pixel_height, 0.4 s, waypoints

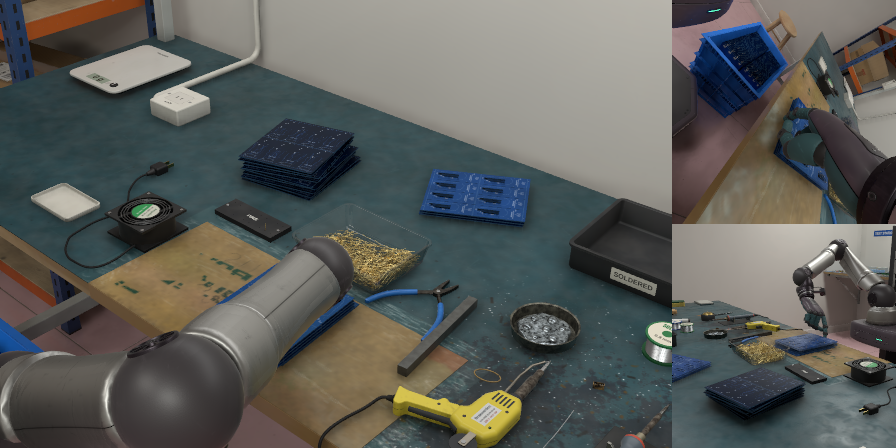R -85 798 960, 16 97 20, -78 0 63, 0, tips 33 78 94, 27 110 121, 5 40 64, -10 37 59, -22 38 54. Base. Camera 821, 0 53 85, 100 1 0

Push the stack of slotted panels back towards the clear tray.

R281317072491518499500t500500500i501500500m500500500r500500500l500500500 B500500500
